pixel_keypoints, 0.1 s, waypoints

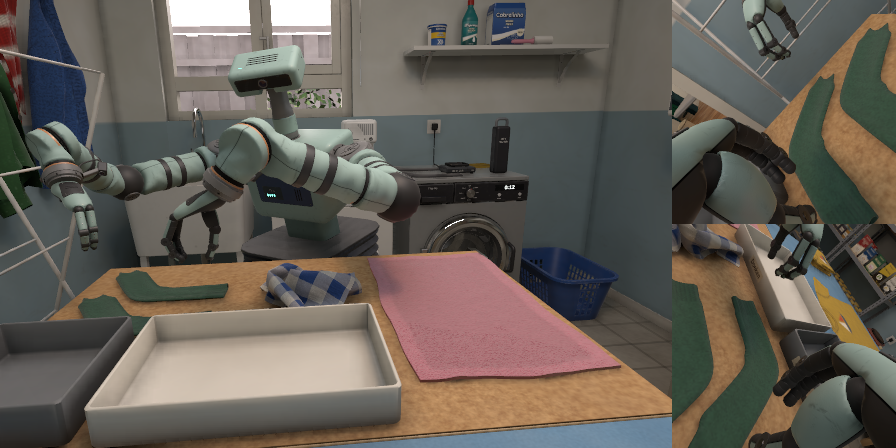R -466 33 778, 4 97 24, 64 16 -75, 36, tips 13 15 105, 18 63 105, 4 64 105. L -232 50 687, 0 97 25, 100 -2 9, 30, tips 13 -19 104, 18 -61 105, 4 -62 105. Base. Camera 1161, -2 -97 -25

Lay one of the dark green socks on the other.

R250501525258585526265599522t500498500i500502500m500501500 L361519529381619529354620529t500500500i500501500m500501499 B501500499
